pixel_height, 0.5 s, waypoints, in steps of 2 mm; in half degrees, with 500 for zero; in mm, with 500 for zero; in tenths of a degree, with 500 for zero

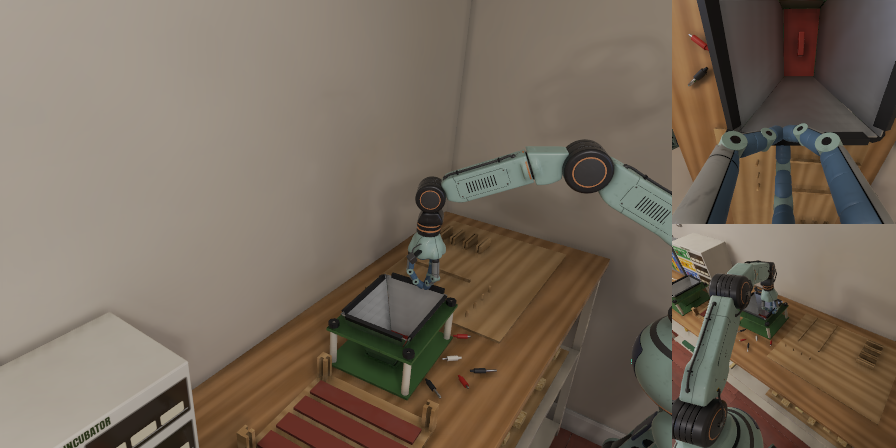R 247 754 1207, 2 100 -2, -45 3 89, 4, tips 0 -8 145, 6 2 145, -15 7 146. Base. Camera 1739, 1 44 90, 100 -2 0

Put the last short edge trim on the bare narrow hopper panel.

R422282492489500508496t500505498i491498495m510494495
